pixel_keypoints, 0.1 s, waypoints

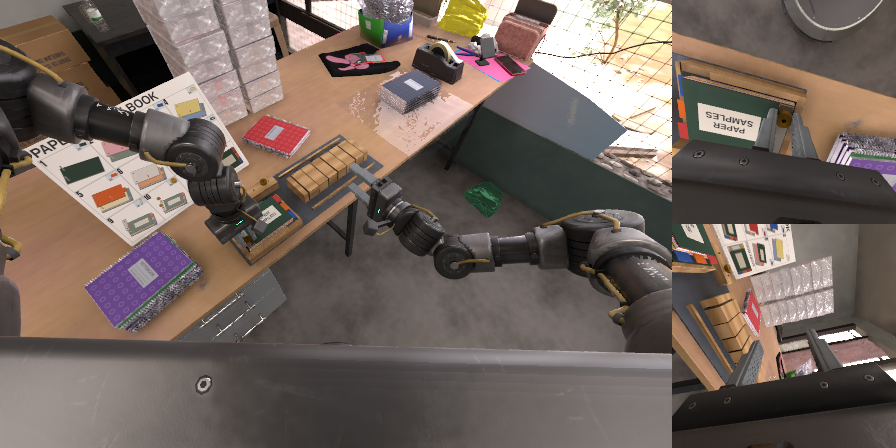R 45 -111 648, -66 -64 39, 0 -53 -85, 60. L -227 38 672, 0 52 85, -70 60 -37, 19. Base. Camera 1428, 0 -52 -85

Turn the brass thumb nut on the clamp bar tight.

R552477499516447500517414500 L395481501402531497419511505 B500500500
